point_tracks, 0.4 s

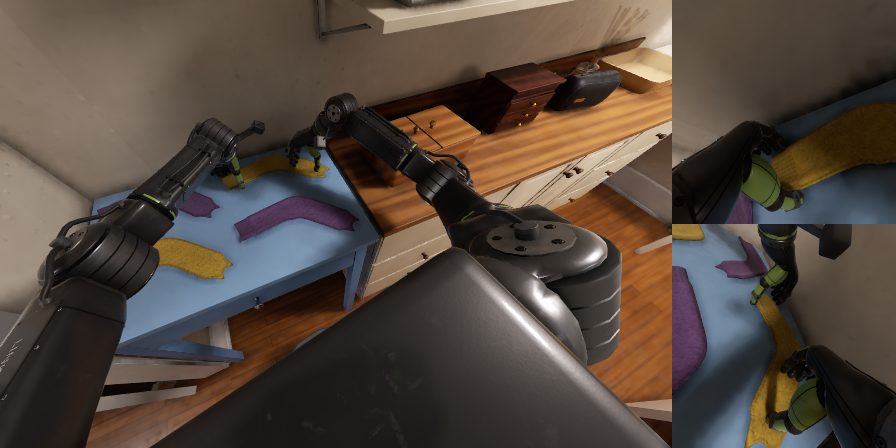R -97 -186 707, -4 54 84, -95 -29 14, 58, tips 15 10 125, 21 83 126, 4 83 125, -12 84 122, -27 85 109. L -309 -142 679, -1 55 83, 69 61 -39, 69, tips 15 -5 125, 21 -89 126, 4 -89 125, -12 -89 122, -27 -91 109. Base. Camera 640, 0 -54 -84
0: (300.6, 130.5, 0.605)
1: (315.7, 167.2, 0.701)
2: (292.7, 161.1, 0.712)
3: (0.015, 0.010, 0.125)
4: (0.021, 0.083, 0.126)
5: (0.004, 0.083, 0.125)
6: (-0.012, 0.084, 0.122)
7: (-0.027, 0.085, 0.109)
10: (215.8, 142.3, 0.579)
11: (240.6, 183.9, 0.661)
12: (225.6, 168.5, 0.696)
13: (0.015, -0.005, 0.125)
14: (0.021, -0.089, 0.126)
15: (0.004, -0.089, 0.125)
16: (-0.012, -0.089, 0.122)
17: (-0.027, -0.091, 0.109)
base: (0.000, 0.000, 0.000)

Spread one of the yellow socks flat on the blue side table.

0: (300.7, 131.1, 0.606)
1: (315.7, 167.7, 0.702)
2: (292.9, 161.5, 0.713)
3: (0.016, 0.011, 0.123)
7: (-0.027, 0.086, 0.109)
10: (216.6, 143.5, 0.582)
11: (241.2, 184.8, 0.665)
12: (226.2, 169.4, 0.700)
15: (0.004, -0.088, 0.125)
16: (-0.012, -0.090, 0.122)
